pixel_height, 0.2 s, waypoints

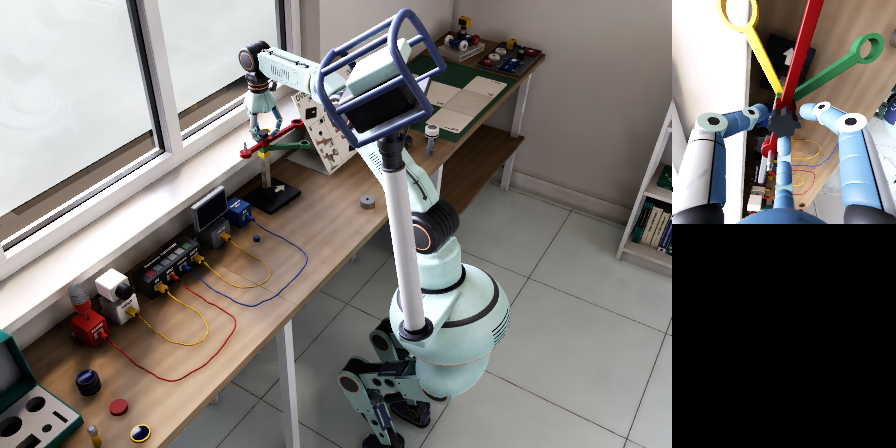R -228 1048 1733, 0 100 0, 61 0 -79, 43, tips 0 -29 146, 26 15 147, -25 15 146. Base. Camera 1309, 0 63 78, 100 0 0

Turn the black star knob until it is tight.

R262132262500501500495t500504500i496497500m503497500 B500500500
